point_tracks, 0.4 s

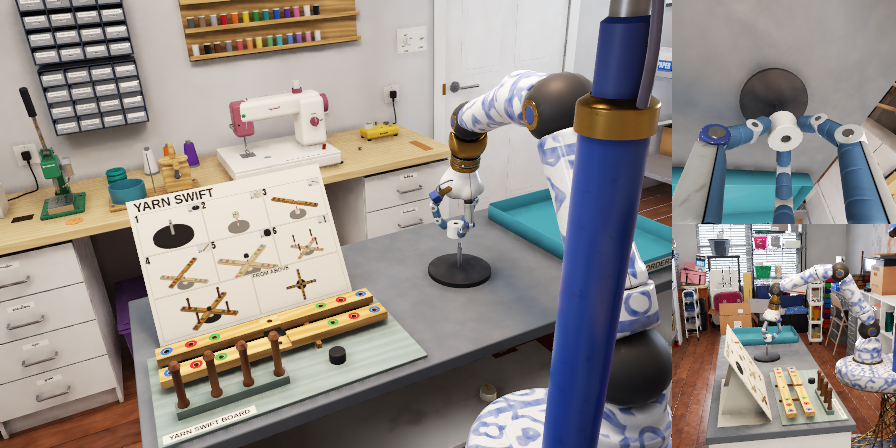R 267 3 1174, 3 81 58, -22 -56 80, 34, tips 0 -25 146, 22 12 146, -22 12 146. Base. Camera 641, -8 -91 -42
0: (461.8, 177.6, 1.103)
1: (460.6, 231.3, 1.152)
2: (450.8, 217.4, 1.195)
3: (0.000, -0.025, 0.146)
4: (0.022, 0.012, 0.146)
5: (-0.022, 0.012, 0.146)
base: (0.000, 0.000, 0.000)

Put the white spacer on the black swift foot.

0: (463.9, 179.6, 1.119)
1: (461.8, 230.3, 1.174)
2: (455.2, 220.2, 1.205)
3: (0.000, -0.011, 0.140)
4: (0.005, 0.003, 0.138)
5: (-0.005, 0.003, 0.138)
